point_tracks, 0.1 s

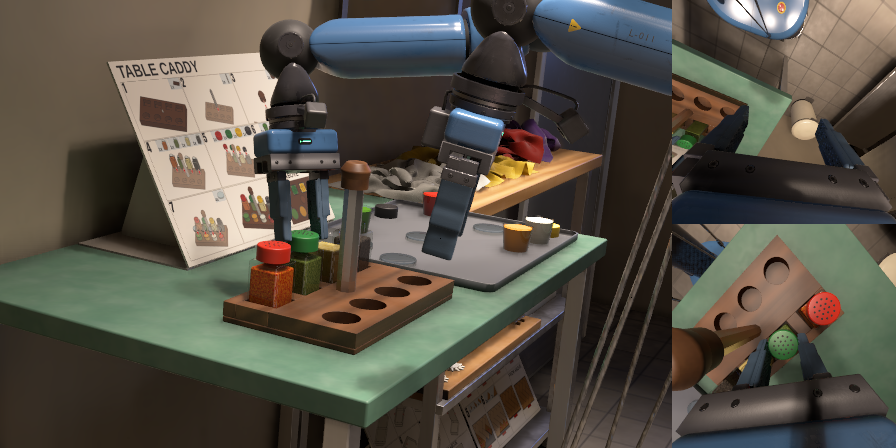R -43 9 1375, 6 100 -3, -87 4 -49, 39. L 107 8 1092, -25 94 25, -20 20 -96, 94. Base. Camera 422, 8 -97 -23
0: (294.1, 132.8, 1.378)
1: (321.3, 229.0, 1.389)
2: (278.6, 231.1, 1.360)
10: (479.3, 113.1, 1.062)
11: (438.0, 244.2, 1.037)
12: (450.7, 219.5, 1.146)
base: (0.000, 0.000, 0.000)

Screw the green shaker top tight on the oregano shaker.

0: (294.7, 133.4, 1.378)
1: (327.0, 229.6, 1.391)
2: (272.6, 231.9, 1.357)
10: (479.2, 113.2, 1.061)
11: (437.9, 244.4, 1.037)
12: (450.6, 219.7, 1.146)
